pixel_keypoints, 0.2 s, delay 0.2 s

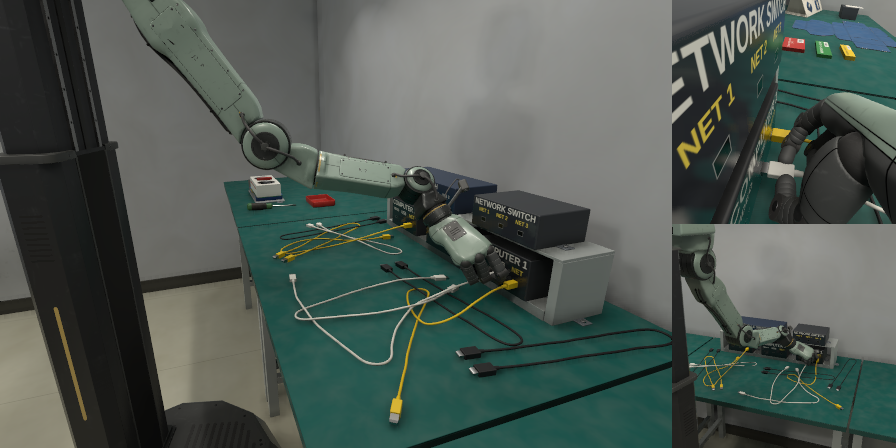R 333 123 830, 49 80 35, 19 29 -94, 1, tips 20 43 128, 28 71 131, 8 54 75, -14 52 67. Base. Camera 1211, -2 -95 -30

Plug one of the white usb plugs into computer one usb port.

R632516501650579497653583505t507525485i501475482m500500500r500500500 B500500500
